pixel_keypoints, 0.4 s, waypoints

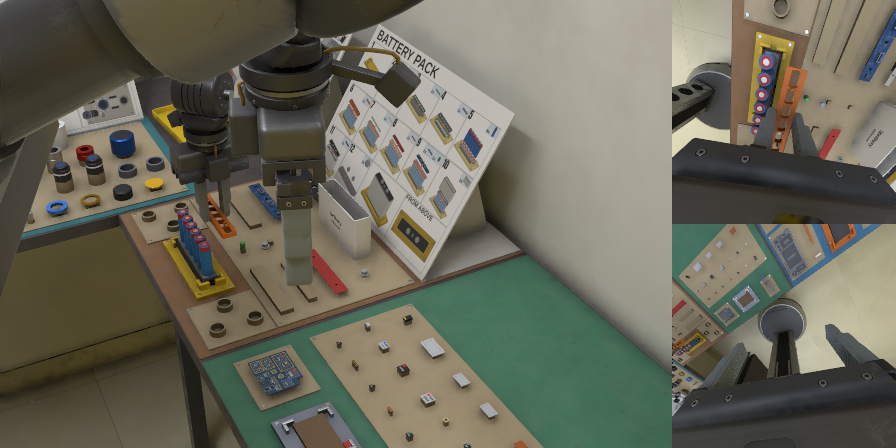R -35 2 740, 1 83 55, 10 55 -83, 110. L -193 -22 1426, 1 84 55, 89 -25 37, 23. Base. Camera 868, -1 -83 -55

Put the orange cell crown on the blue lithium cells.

R451306500 L361381498379476497358485499 B500500500
